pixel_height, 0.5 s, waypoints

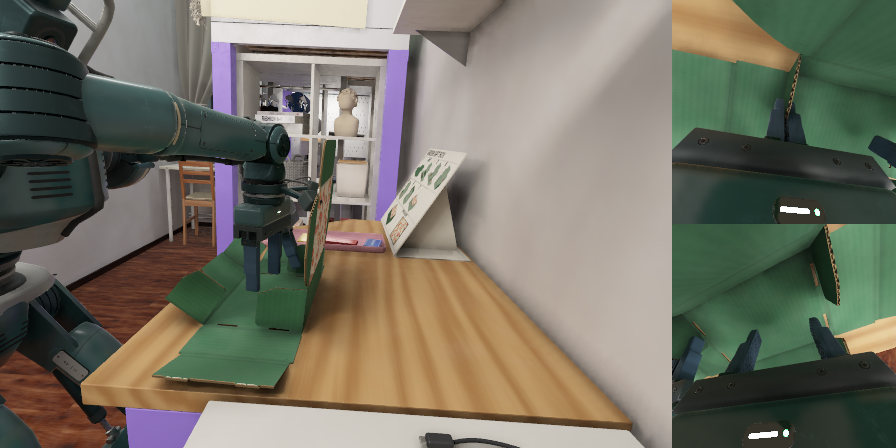R -106 222 568, 0 100 1, -26 1 -97, 68. L -71 251 723, 35 93 -3, -9 1 -100, 3. Base. Camera 285, 1 23 97, 100 -5 0

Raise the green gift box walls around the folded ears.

R256255098500542500450 L294263028501500502501 B500500500
